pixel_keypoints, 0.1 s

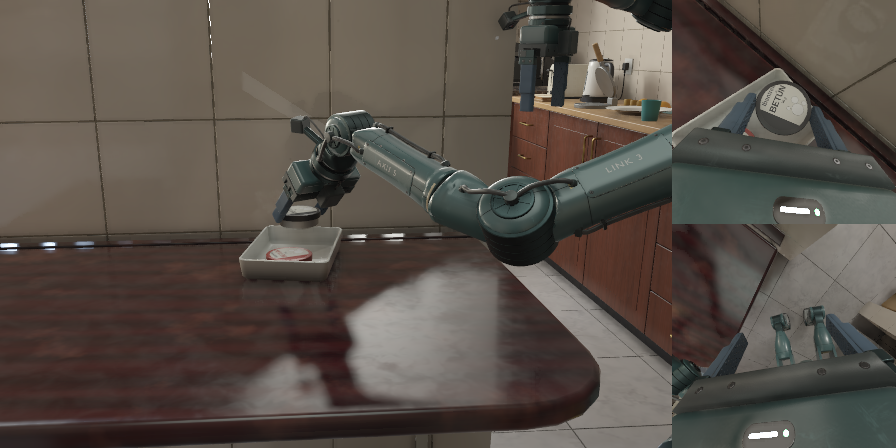R 345 -204 1087, 1 97 26, 66 -20 73, 110. L -60 -23 1110, -39 53 75, 83 -16 54, 75. Camera 1165, -1 -97 -26

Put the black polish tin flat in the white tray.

R710205500 L491437504485491502443503507
